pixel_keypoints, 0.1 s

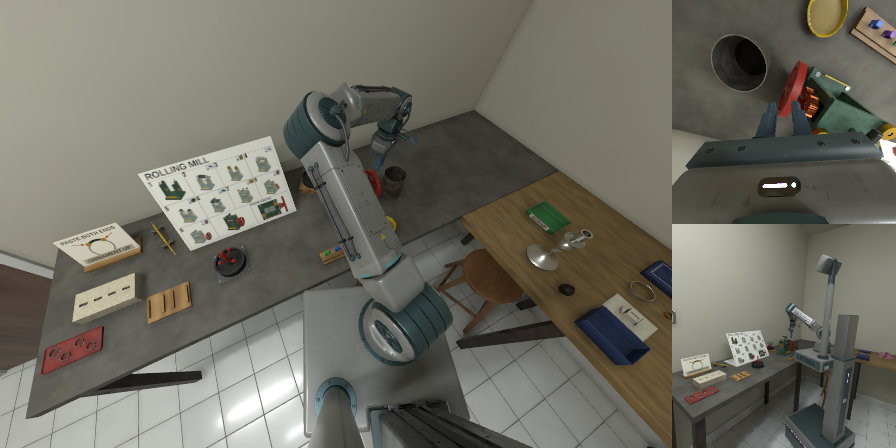R 158 -218 821, -6 55 83, -58 66 -47, 21. Base. Camera 1565, 0 -53 -85

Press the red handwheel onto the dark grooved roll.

R553370517543408516542418512 B500500500
